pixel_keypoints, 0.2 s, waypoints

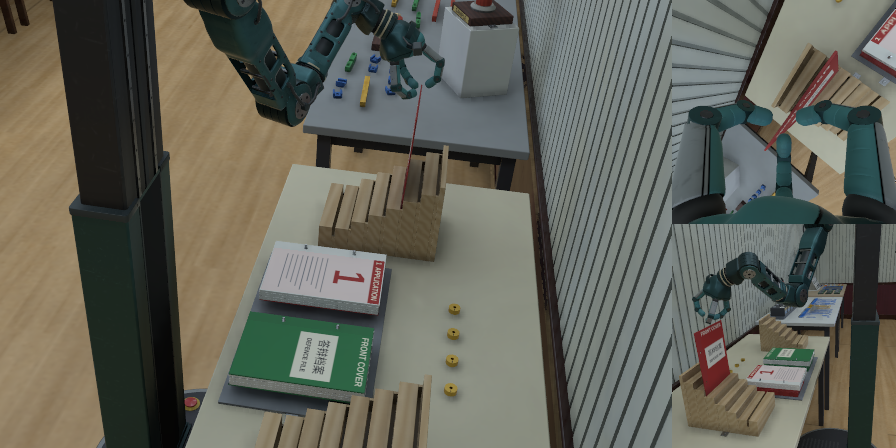R 183 -288 1802, 40 79 46, -90 26 34, 30, tips 0 -23 137, 21 12 137, -20 12 137. Base. Camera 1900, 6 -82 -57

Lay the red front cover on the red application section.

R562229500596296500571308501t500499499i500500500m500500500 B500500500
